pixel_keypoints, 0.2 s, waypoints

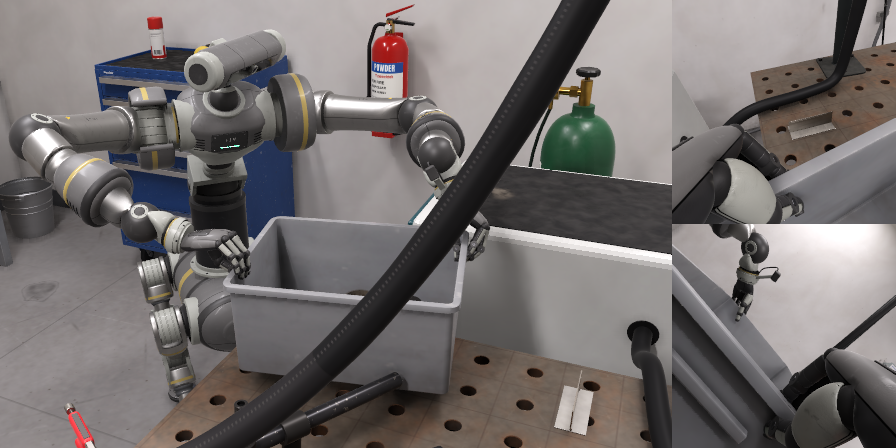R -167 86 1231, 58 81 10, 78 -52 -34, 0, tips 14 31 104, 18 43 104, 6 43 104, -10 44 103, -23 50 91. L 236 62 1280, -27 96 -5, -94 -25 22, 0, tips 13 -31 104, 18 -42 105, 4 -41 103, -10 -41 103, -23 -40 92. Camera 784, -2 -91 -41

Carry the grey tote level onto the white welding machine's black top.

R366474499402558498411550497t506540473i498480489m499492495r501494497l500499500 L641441498621531498631535498t508458471i497523487m500509495r502510495l500500500
